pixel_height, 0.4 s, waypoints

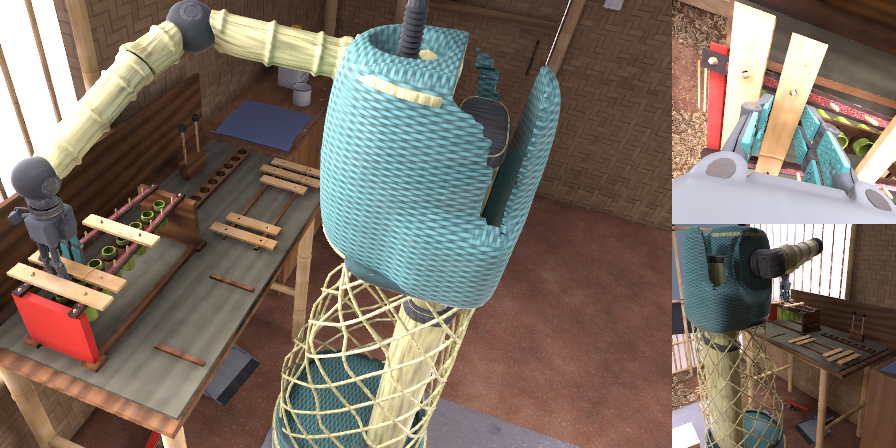R -530 873 840, 1 100 0, 34 0 94, 40. Base. Camera 1084, 6 64 77, 99 -10 0

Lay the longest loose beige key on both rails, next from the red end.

R063258222500500500499 B500500500
